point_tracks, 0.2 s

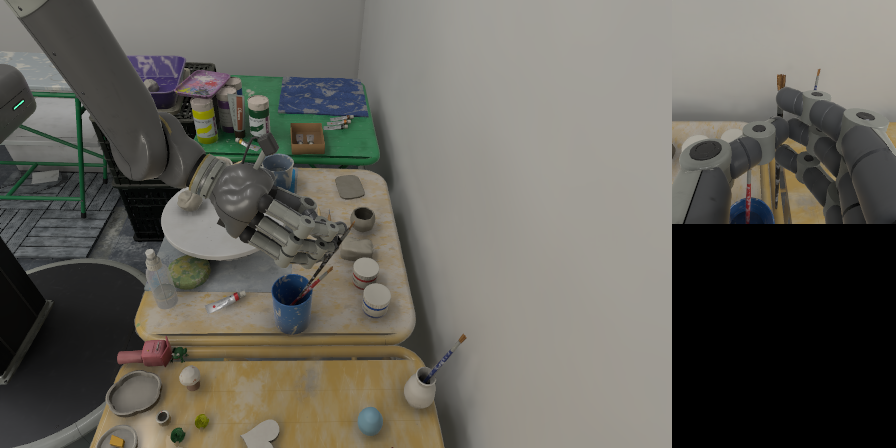R -17 22 606, 86 47 19, -11 55 -83, 0, tips 0 -7 174, 30 2 176, 0 11 178, -30 2 175. Camera 1254, 6 -73 -68
0: (251.9, 199.6, 0.583)
1: (324.8, 234.0, 0.614)
2: (323.0, 241.6, 0.598)
3: (0.000, -0.007, 0.174)
4: (0.030, 0.002, 0.176)
5: (0.000, 0.011, 0.178)
6: (-0.030, 0.002, 0.175)

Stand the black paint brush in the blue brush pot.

0: (250.0, 203.6, 0.586)
1: (324.2, 235.5, 0.614)
2: (321.6, 244.2, 0.599)
3: (0.000, 0.011, 0.164)
4: (0.030, -0.005, 0.172)
5: (0.000, -0.003, 0.172)
6: (-0.030, -0.003, 0.173)
